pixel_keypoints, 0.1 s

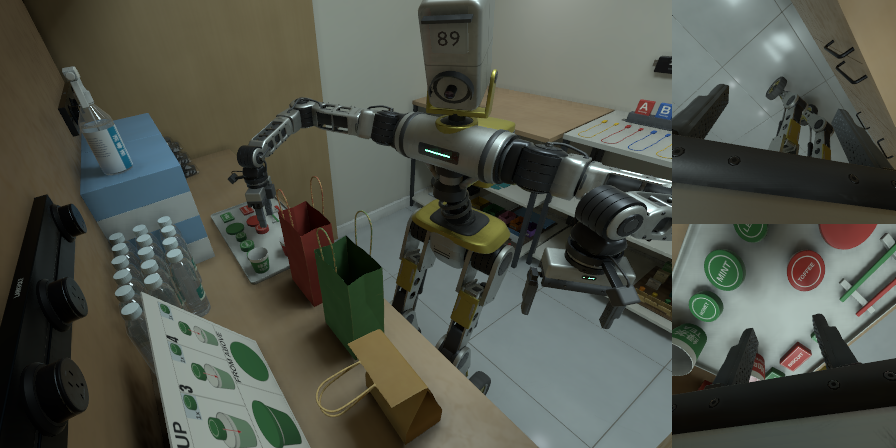R -221 -21 1092, 10 81 58, 12 -58 80, 59. L 396 154 594, 9 81 57, -95 -12 31, 110. Base. Camera 1574, -9 -81 -57

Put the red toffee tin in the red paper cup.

R414433526419493525428473523 B500500500
